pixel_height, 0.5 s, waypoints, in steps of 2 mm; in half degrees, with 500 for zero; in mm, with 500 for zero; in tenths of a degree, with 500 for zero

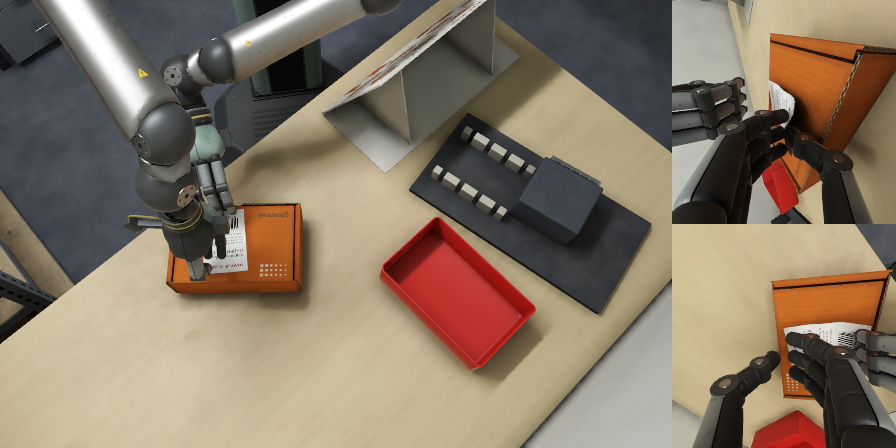R -219 872 266, 1 99 -14, -1 14 99, 8, tips 0 -13 145, 23 11 147, 0 12 147, -23 12 147. L -213 908 371, 23 49 -84, -3 87 49, 0, tips 0 9 144, 23 -4 144, 0 -5 147, -23 -2 145. Base. Camera 1838, 0 94 35, 100 1 0

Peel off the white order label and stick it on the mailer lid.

R212260481501500501501t500500500i500500500m500500500r500500500 L219207462506501500500t500494497m500508496r500501500 B500500500
